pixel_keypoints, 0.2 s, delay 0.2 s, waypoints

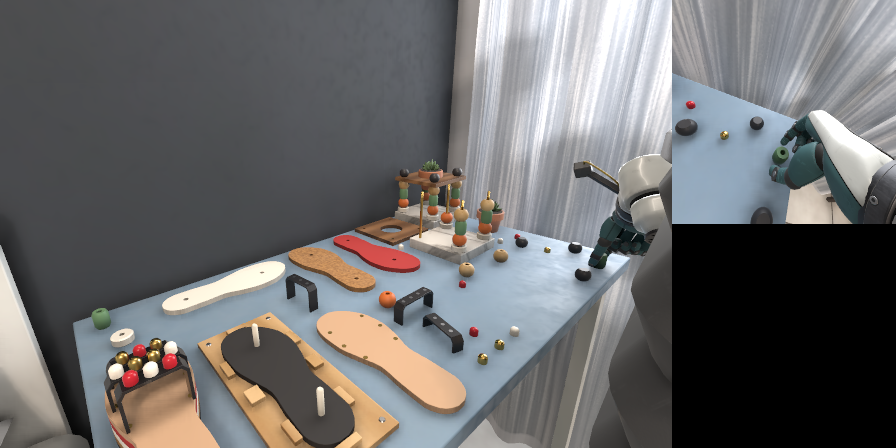R 539 66 721, -14 82 56, 83 -21 52, 22, tips 16 20 125, 15 71 126, 6 44 74, -10 40 66, -22 40 59. Base. Camera 346, -4 -94 -33

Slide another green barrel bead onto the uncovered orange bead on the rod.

R798474499759550504765545495t499508500i500488500m500499499r500500499l500500500 B501500499
